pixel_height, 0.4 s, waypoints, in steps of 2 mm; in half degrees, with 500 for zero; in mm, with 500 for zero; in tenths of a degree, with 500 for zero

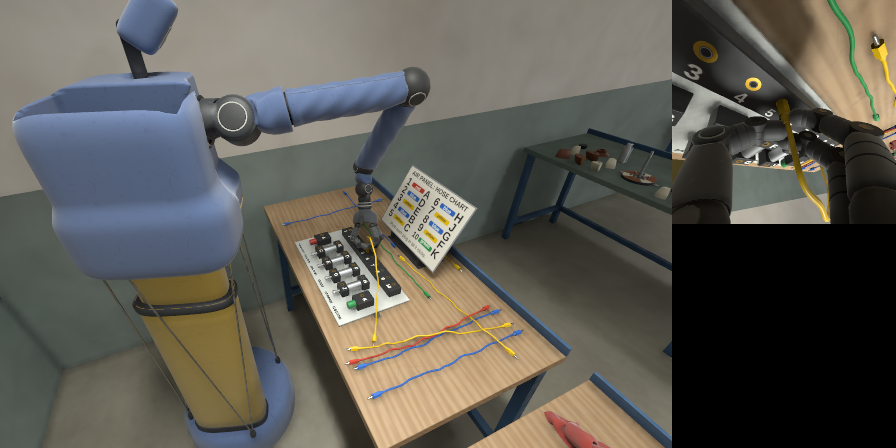R 110 928 1145, 2 87 -50, 90 -23 -36, 0, tips 0 -6 154, 15 14 158, -15 2 156. Base. Camera 1847, -1 57 82, 100 2 0

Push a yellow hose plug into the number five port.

R365249457499500501500t500514491i500478491m500490494 B500500500
